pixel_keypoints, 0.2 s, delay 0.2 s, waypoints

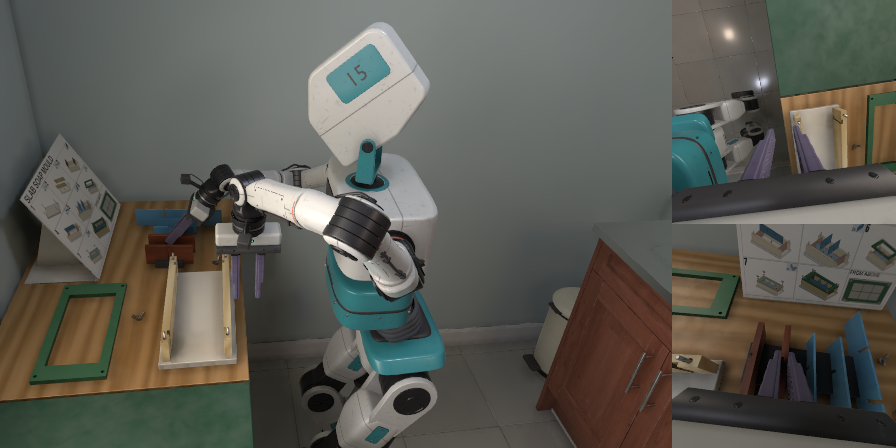R -489 41 1679, -67 66 33, -10 -52 85, 12. L -192 145 1224, -10 83 56, -98 1 -20, 34. Base. Camera 1004, 7 -85 -52

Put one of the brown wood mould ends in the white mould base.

R358455483334500486334494481 L411531500399598500423597500 B500500500
